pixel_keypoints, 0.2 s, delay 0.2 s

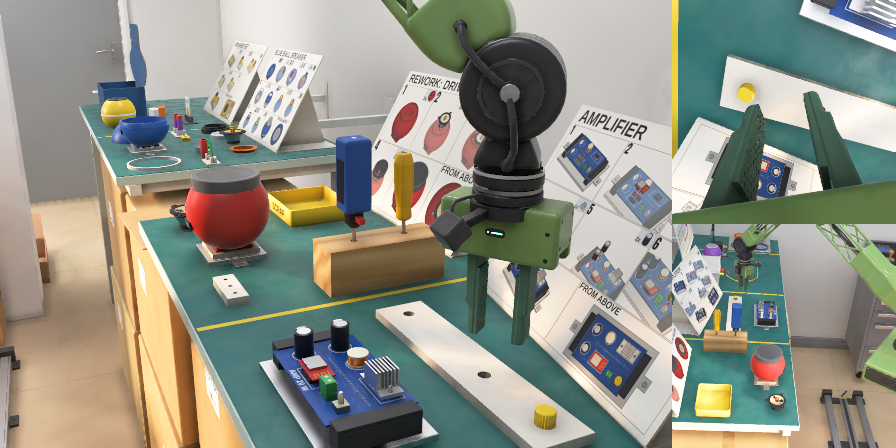R 158 109 679, 1 95 31, -83 -17 54, 34. Base. Camera 1333, -1 -95 -31

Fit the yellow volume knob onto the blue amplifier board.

R720567490738749492682728486 B500500500
